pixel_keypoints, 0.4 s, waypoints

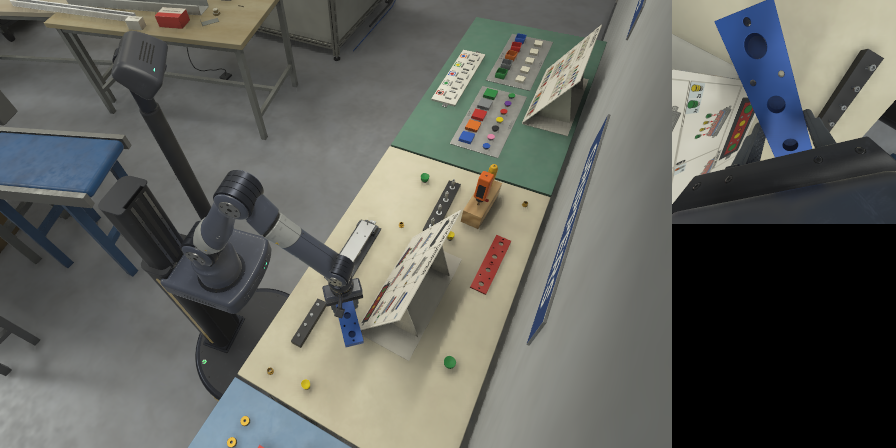R 28 256 1351, 9 59 80, -97 22 -6, 56. Base. Camera 1356, -9 -59 -81

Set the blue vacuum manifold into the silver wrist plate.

R508527558521559549501555560 B500500500
